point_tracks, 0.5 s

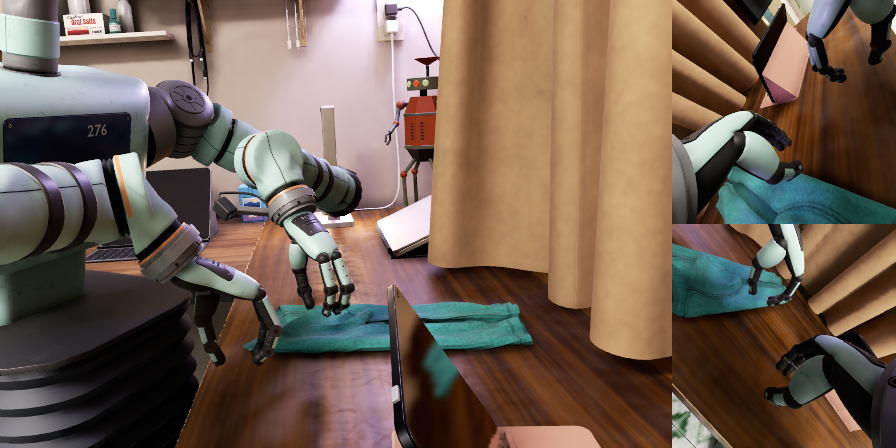R -103 136 592, 6 98 21, 99 -9 13, 27, tips 13 19 104, 18 59 105, 4 60 105. L -21 100 706, 6 98 21, -69 -11 72, 24, tips 14 -23 103, 17 -58 104, 3 -62 105. Base. Camera 1074, -6 -98 -21
0: (226.1, 241.4, 0.567)
1: (214.7, 354.6, 0.589)
2: (260.0, 349.2, 0.595)
3: (0.013, 0.019, 0.104)
4: (0.018, 0.059, 0.105)
5: (0.004, 0.060, 0.105)
10: (311.3, 209.2, 0.682)
11: (306.5, 299.2, 0.722)
12: (330.1, 306.7, 0.691)
13: (0.014, -0.023, 0.103)
14: (0.017, -0.058, 0.104)
15: (0.003, -0.062, 0.105)
base: (0.000, 0.000, 0.000)

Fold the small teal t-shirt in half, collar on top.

0: (226.5, 242.7, 0.564)
1: (215.4, 356.3, 0.586)
2: (260.3, 351.0, 0.592)
3: (0.013, 0.020, 0.104)
5: (0.004, 0.059, 0.105)
10: (284.3, 217.4, 0.672)
11: (283.6, 307.7, 0.714)
12: (301.2, 316.8, 0.679)
13: (0.012, -0.020, 0.104)
14: (0.017, -0.059, 0.105)
15: (0.003, -0.058, 0.105)
